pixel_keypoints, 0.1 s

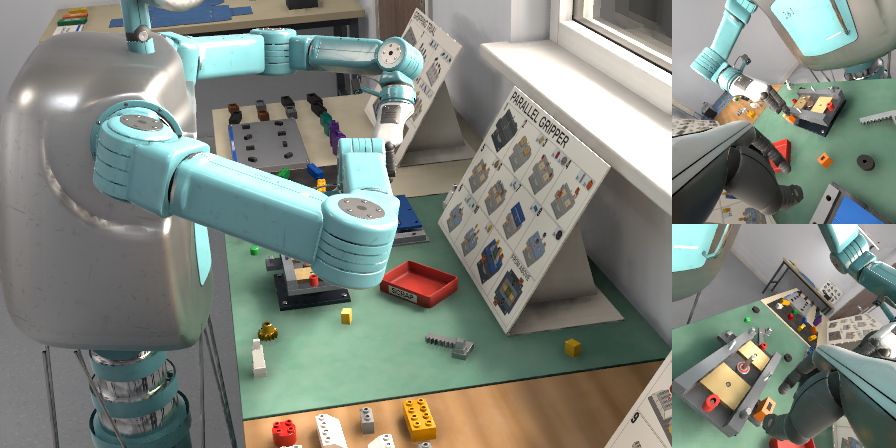R 18 36 1523, 5 89 45, -14 -44 89, 18, tips 15 24 124, 15 70 126, 7 44 73. L 94 -80 1669, 6 90 43, 20 -43 88, 10, tips 15 -29 124, 15 -65 125, 7 -44 74. Base. Camera 773, -6 -90 -42

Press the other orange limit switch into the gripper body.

R505414494511520496507506493t500500500i500500500m499500501 L547340500551427501549439498t500501500i500500501m500500500
